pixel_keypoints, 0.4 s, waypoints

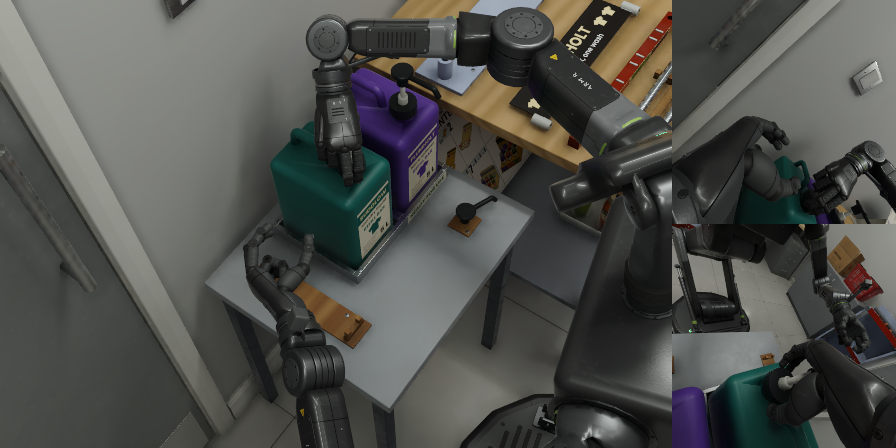R 24 -108 1427, 6 56 83, 10 82 -56, 57, tips 15 10 125, 24 82 125, 7 83 125, -10 40 66, -21 39 60. L -76 21 1276, 29 -81 51, 95 20 -23, 50, tips 15 -14 124, 24 -79 126, 6 -80 126, -10 -40 66, -21 -39 60. Base. Camera 1397, -8 -55 -83

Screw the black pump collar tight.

R510338500511383498515428502t500505500i500493500m500494500r500500500l500500500 L425618500473525500429512500t500500500i500500500m500500500r500500500l500500500 B500500500
